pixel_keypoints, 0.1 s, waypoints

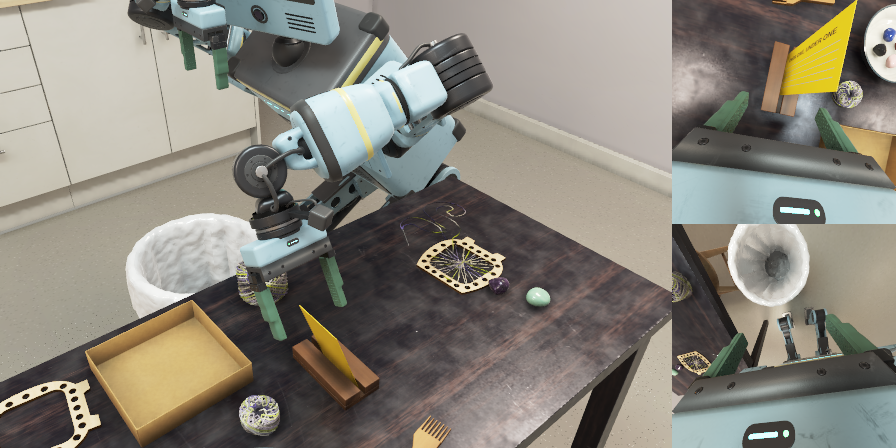R -237 -275 1074, 0 82 57, -62 -45 64, 110. L -37 124 818, 31 93 18, -77 36 -52, 94. Camera 644, 0 -82 -57

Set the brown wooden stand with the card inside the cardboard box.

R361171500 L444512500439660500504606500
